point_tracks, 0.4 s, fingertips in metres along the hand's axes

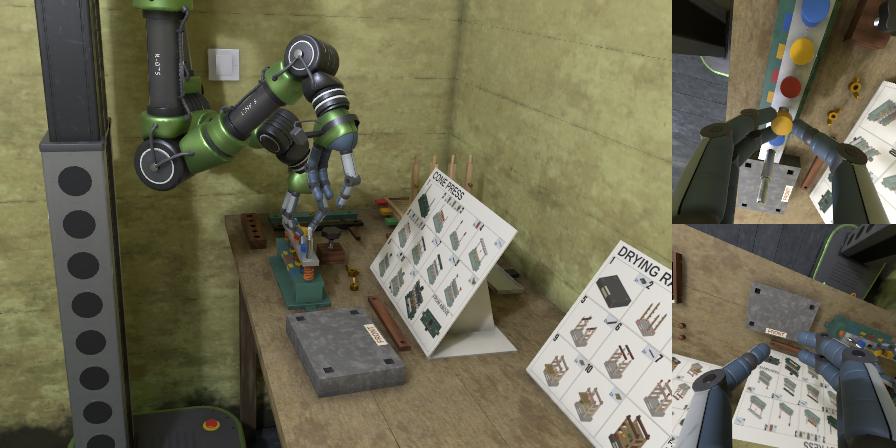R -6 -50 1156, -5 93 36, -64 -31 71, 29, tips 0 -24 146, 12 23 146, -12 23 146. L -72 9 1494, -8 94 34, 91 -7 41, 13, tips 0 16 145, 12 -16 146, -12 -13 146. Base. Camera 700, 5 -93 -36
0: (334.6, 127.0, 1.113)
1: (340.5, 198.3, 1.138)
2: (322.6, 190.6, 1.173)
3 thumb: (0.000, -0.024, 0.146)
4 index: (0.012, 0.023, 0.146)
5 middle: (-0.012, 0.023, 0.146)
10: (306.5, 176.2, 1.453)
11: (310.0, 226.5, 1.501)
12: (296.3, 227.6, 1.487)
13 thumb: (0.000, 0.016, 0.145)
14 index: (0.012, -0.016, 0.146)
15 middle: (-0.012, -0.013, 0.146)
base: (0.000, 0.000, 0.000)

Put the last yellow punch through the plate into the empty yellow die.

0: (334.5, 127.0, 1.113)
1: (340.5, 198.3, 1.138)
2: (322.5, 190.6, 1.173)
3 thumb: (0.000, -0.023, 0.145)
4 index: (0.012, 0.022, 0.146)
5 middle: (-0.012, 0.022, 0.146)
10: (306.4, 181.5, 1.458)
11: (307.1, 231.7, 1.503)
12: (298.9, 232.4, 1.495)
13 thumb: (0.000, 0.002, 0.139)
14 index: (0.012, -0.004, 0.141)
15 middle: (-0.012, -0.002, 0.142)
